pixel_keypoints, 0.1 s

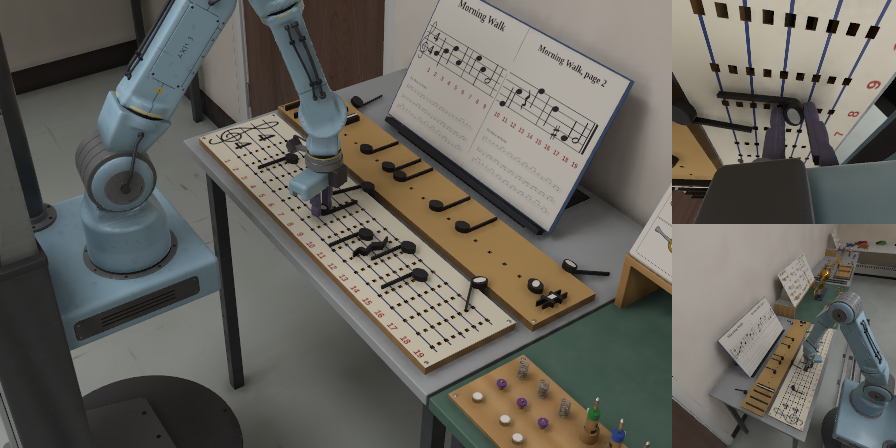R -21 -39 1727, 1 80 60, -62 48 -62, 20. Base. Camera 1038, -1 -79 -61

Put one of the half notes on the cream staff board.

R487388500496460502479478499 B500500500
